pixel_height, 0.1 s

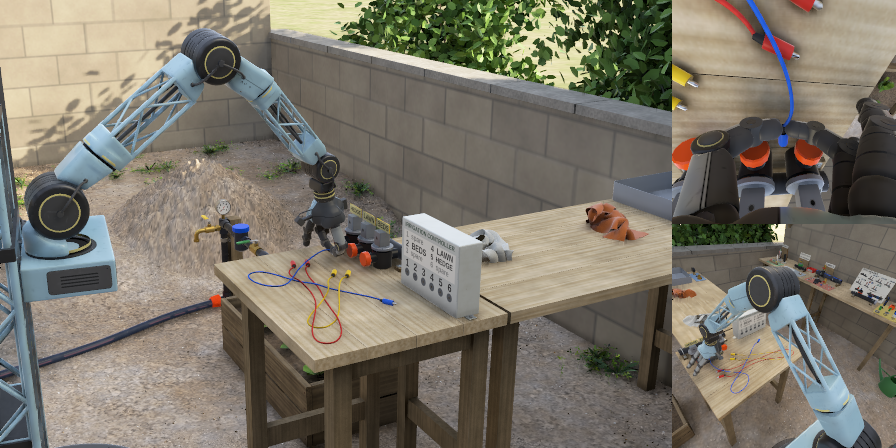R -14 858 2302, 11 98 18, -51 -10 85, 2, tips 0 -14 157, 30 102 173, 0 11 160, -30 106 172. Camera 883, 0 32 95, 100 0 0

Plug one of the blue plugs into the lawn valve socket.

R336241057510504513498t500505497i500496501m500491495r500503498
